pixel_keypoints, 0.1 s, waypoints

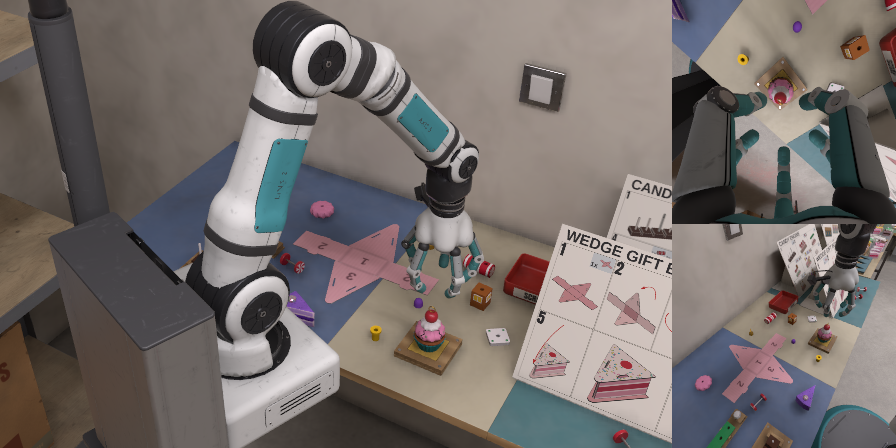R 186 93 1543, 0 80 60, 83 34 -45, 70, tips 0 -45 147, 40 -13 147, 25 34 147, -25 34 147, -40 -13 147. Base. Camera 1190, 1 -80 -60

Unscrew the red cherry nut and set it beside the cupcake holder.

R605504505586564510615601500t500504499i495502499m497496499r503496499l505502499 B500501500
